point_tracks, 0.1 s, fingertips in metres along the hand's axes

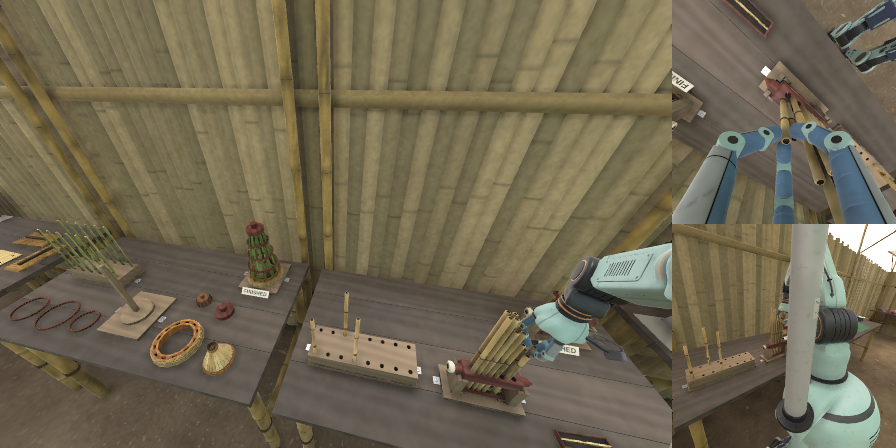R 516 319 580, -4 83 55, -100 -2 -4, 12, tips 0 -11 146, 13 8 147, -13 7 146. Base. Head 11 34. Camera 854, 0 -83 -56
0: (562.4, 318.6, 0.513)
1: (540.5, 346.3, 0.580)
2: (528.6, 346.2, 0.579)
3 thumb: (0.000, -0.011, 0.146)
4 index: (0.013, 0.008, 0.147)
5 middle: (-0.013, 0.007, 0.146)
base: (0.000, 0.000, 0.000)
head: (0.190, 0.590)

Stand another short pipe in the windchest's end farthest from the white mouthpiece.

0: (565.3, 315.5, 0.507)
1: (543.1, 343.9, 0.574)
2: (530.5, 343.8, 0.573)
3 thumb: (0.000, -0.012, 0.146)
4 index: (0.013, 0.008, 0.146)
5 middle: (-0.013, 0.008, 0.146)
